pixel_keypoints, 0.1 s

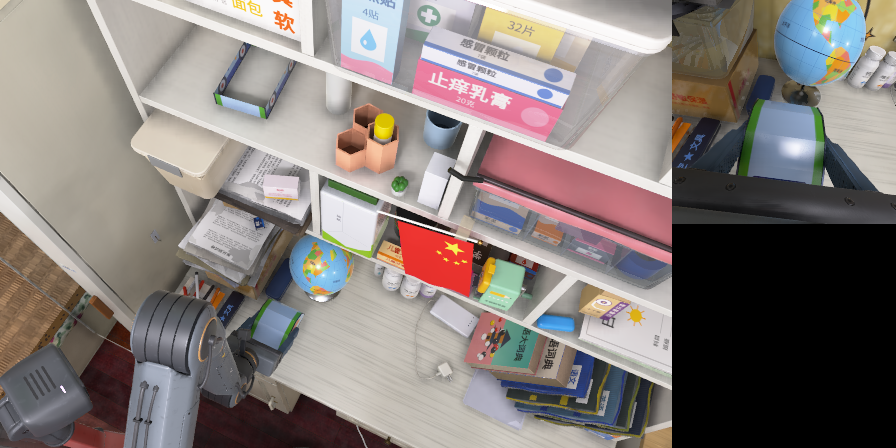R -154 259 1468, 32 -32 89, 91 38 -19, 95. Camera 2314, 1 -46 -89

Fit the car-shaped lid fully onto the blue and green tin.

R421676460423629464461655464
